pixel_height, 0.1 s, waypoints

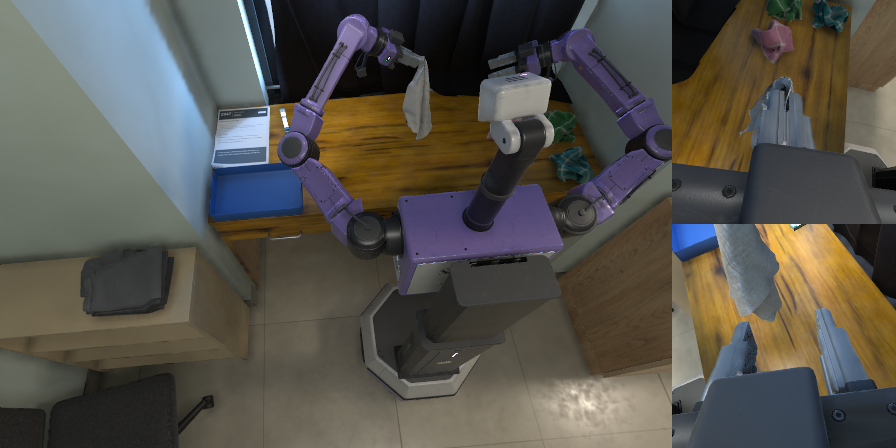R 437 826 951, -85 50 17, 19 0 98, 50. L 190 760 927, 83 55 12, 14 0 -99, 2. Base. Camera 1179, -4 88 47, 100 4 0

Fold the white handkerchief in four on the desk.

R488092273500491501500 L409062424500501500498 B500500500
